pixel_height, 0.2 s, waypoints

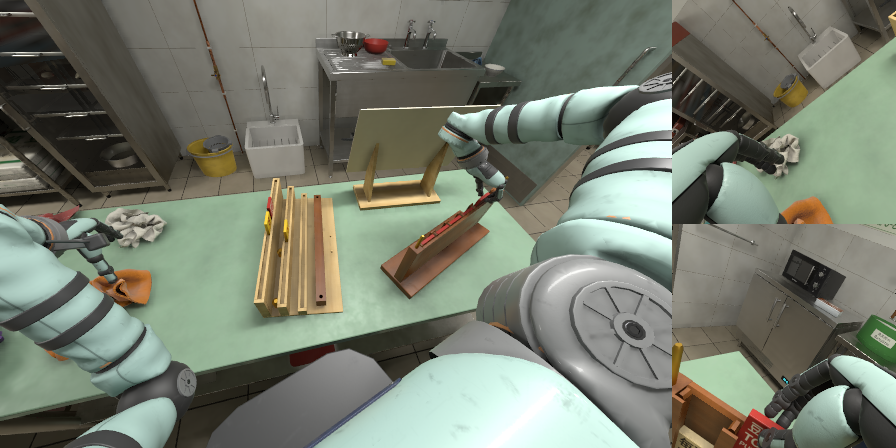R 421 400 447, 34 93 12, 57 -10 -81, 9, tips 13 28 105, 20 49 106, 5 49 105. L -390 366 216, 0 100 0, 48 0 -88, 81, tips 13 10 103, 18 -89 104, 3 -90 105. Base. Head -29 46. Camera 604, 3 77 64, 100 -4 0

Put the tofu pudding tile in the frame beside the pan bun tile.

R487195216500503500513t500493500i500508500m500507500 L112254238 B500500500
